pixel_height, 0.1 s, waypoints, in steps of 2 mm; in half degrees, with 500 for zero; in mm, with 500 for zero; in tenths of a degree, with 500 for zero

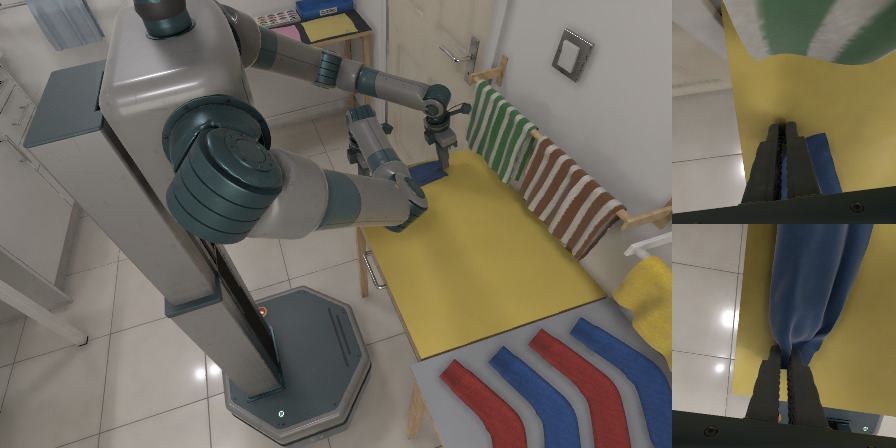R 11 866 862, 0 100 0, 30 0 -96, 8. L 281 865 945, 22 97 6, 29 -1 -96, 6. Base. Camera 1641, -7 77 63, 100 9 0

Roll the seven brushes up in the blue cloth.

R364186386499501500495 L442164384500501501501 B500500500
